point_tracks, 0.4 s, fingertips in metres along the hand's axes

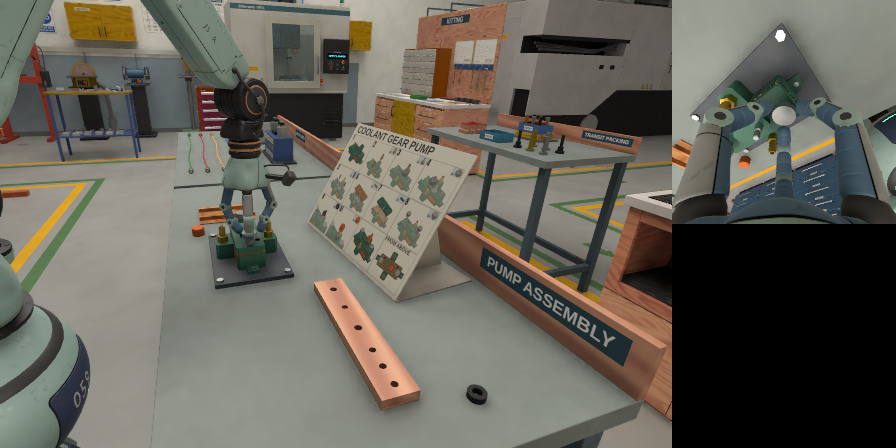R -175 9 788, -3 93 38, -75 23 -62, 33, tips 0 -25 147, 21 12 146, -22 12 146. Base. Camera 409, 2 -92 -38
0: (245.3, 169.6, 0.743)
1: (260.2, 224.5, 0.805)
2: (236.8, 230.7, 0.771)
3 thumb: (0.000, -0.025, 0.147)
4 index: (0.021, 0.012, 0.146)
5 middle: (-0.022, 0.012, 0.146)
base: (0.000, 0.000, 0.000)

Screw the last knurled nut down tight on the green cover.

0: (245.4, 169.5, 0.743)
1: (258.6, 225.1, 0.800)
2: (238.8, 229.8, 0.775)
3 thumb: (0.000, -0.019, 0.147)
4 index: (0.017, 0.010, 0.146)
5 middle: (-0.018, 0.010, 0.146)
